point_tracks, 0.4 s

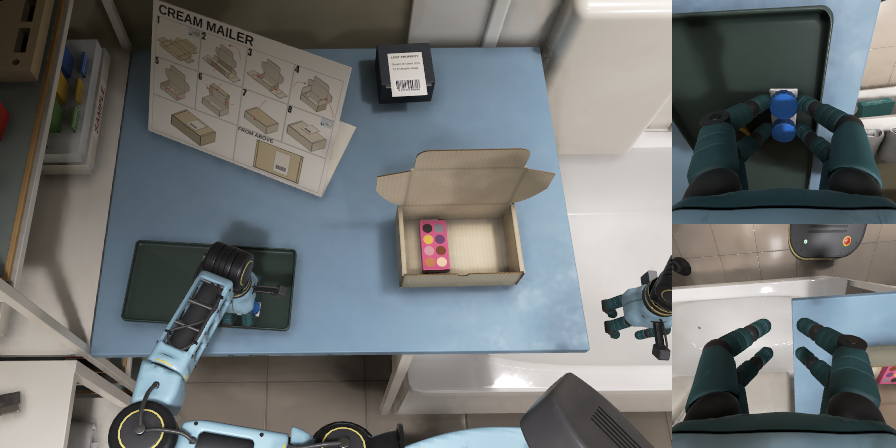R 508 174 1191, 0 41 91, -100 -4 2, 26, tips 18 -21 131, 19 21 131, -19 21 131, -19 -21 131. L -179 161 1332, 0 41 91, -11 90 -41, 23, tips 18 19 131, 19 -20 130, -19 -20 131, -19 20 131. Base. Camera 2159, 0 -41 -91
0: (655.5, 301.3, 1.082)
1: (639.4, 323.3, 1.191)
2: (613.0, 322.1, 1.192)
3: (0.018, -0.021, 0.131)
4: (0.019, 0.021, 0.131)
5: (-0.019, 0.021, 0.131)
6: (-0.019, -0.021, 0.131)
10: (235.1, 284.9, 1.222)
11: (241.2, 316.0, 1.323)
12: (245.0, 294.8, 1.341)
13: (0.018, 0.019, 0.131)
14: (0.019, -0.020, 0.130)
15: (-0.019, -0.020, 0.131)
16: (-0.019, 0.020, 0.131)
base: (0.000, 0.000, 0.000)

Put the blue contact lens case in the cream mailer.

0: (655.5, 301.3, 1.082)
1: (639.4, 323.3, 1.191)
2: (613.1, 322.1, 1.192)
10: (234.0, 282.1, 1.208)
11: (240.9, 310.0, 1.311)
12: (243.4, 296.0, 1.323)
13: (0.018, 0.013, 0.128)
14: (0.019, -0.008, 0.127)
15: (-0.019, -0.007, 0.126)
16: (-0.019, 0.009, 0.127)
